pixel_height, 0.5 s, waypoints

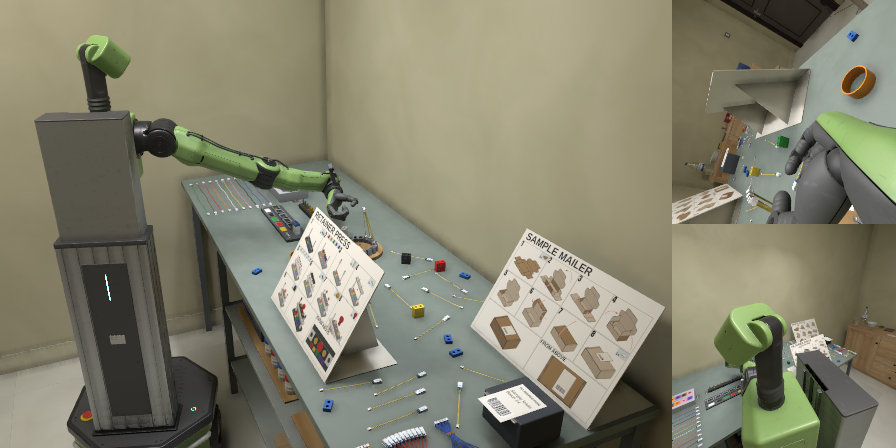R 47 773 1857, 76 -1 -65, -61 35 -71, 10, tips 17 29 106, 17 66 108, 6 43 74, -10 40 66. Base. Camera 913, 0 41 91, 100 1 0

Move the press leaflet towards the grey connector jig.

R345199170543540492500t500500500i500500500m500500500r500500500
